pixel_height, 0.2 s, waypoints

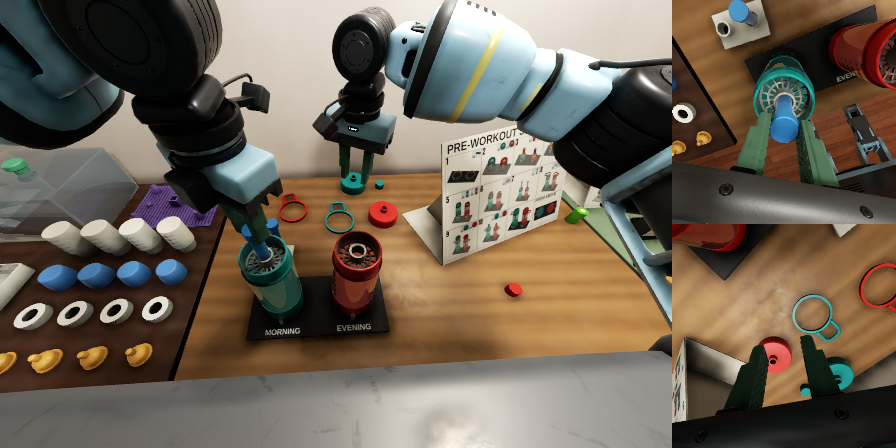R 38 287 365, 0 100 0, -89 0 45, 32. L -115 236 186, 0 100 0, 85 0 -52, 26. Base. Camera 518, 0 77 63, 100 0 0

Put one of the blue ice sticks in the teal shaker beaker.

R354173231 L257242248500500500490 B500500500
